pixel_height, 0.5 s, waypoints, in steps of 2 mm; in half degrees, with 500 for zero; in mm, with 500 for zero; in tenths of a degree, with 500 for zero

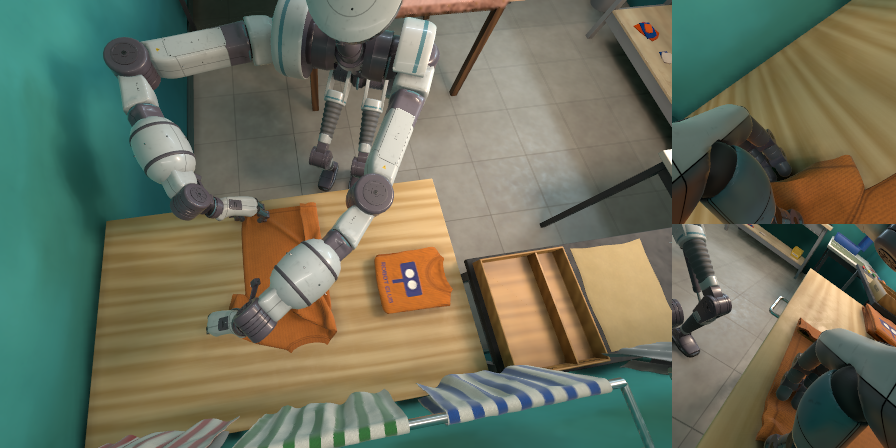R -272 1013 382, 0 100 1, 99 0 16, 41, tips 21 27 153, 30 88 155, 6 88 154. L -290 1013 28, 1 100 0, 99 -1 16, 41, tips 21 -27 154, 30 -89 155, 6 -89 154. Base. Camera 1814, 3 94 33, 100 -3 0

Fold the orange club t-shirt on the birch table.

R251216399500500501484t500508500i500491500m500491500 L235320399500500500481t500491499i500511500m500510500 B500500500
